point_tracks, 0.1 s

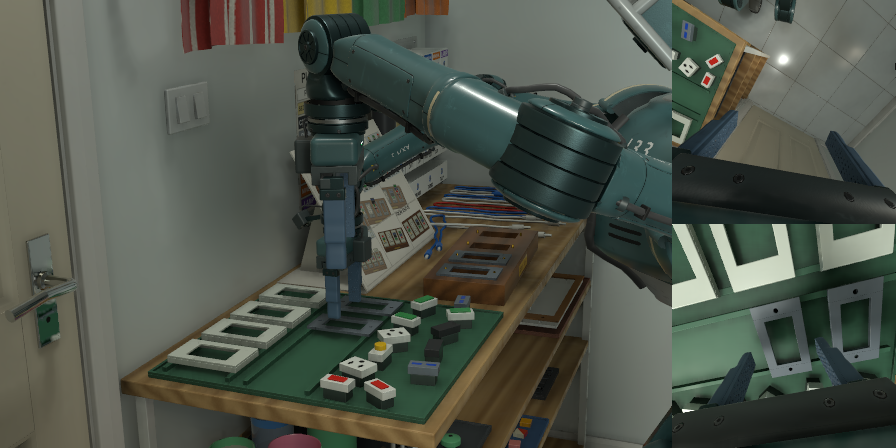R 15 130 1539, 3 97 25, 40 -24 88, 76. L 6 18 1001, 3 97 26, -9 26 -96, 110. Base. Camera 1396, -3 -97 -26
0: (341.5, 231.6, 1.509)
1: (332.0, 310.8, 1.497)
2: (354.9, 292.4, 1.581)
10: (337.0, 129.5, 0.970)
11: (334.7, 257.4, 0.938)
12: (344.9, 224.2, 1.064)
base: (0.000, 0.000, 0.000)

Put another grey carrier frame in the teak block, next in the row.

0: (341.7, 238.7, 1.512)
1: (332.3, 317.8, 1.500)
2: (355.0, 299.1, 1.584)
10: (337.0, 129.5, 0.970)
11: (334.7, 257.4, 0.939)
12: (344.9, 224.2, 1.064)
